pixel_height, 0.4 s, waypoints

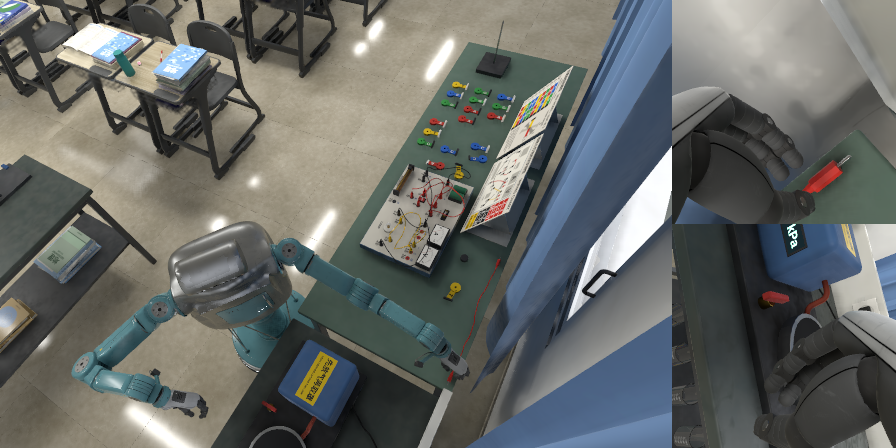R -643 1465 225, 2 94 -34, 100 0 6, 18, tips 15 30 124, 24 63 126, 6 63 126. L 221 1572 361, -1 100 0, -87 -1 49, 20, tips 15 -29 125, 24 -64 126, 6 -64 125. Base. Camera 1607, -10 84 53, 99 12 0

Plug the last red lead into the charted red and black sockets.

R195412143500500500501t499500500i500500500m500500500 L449376019500500500499t500500500i500500500m500500500
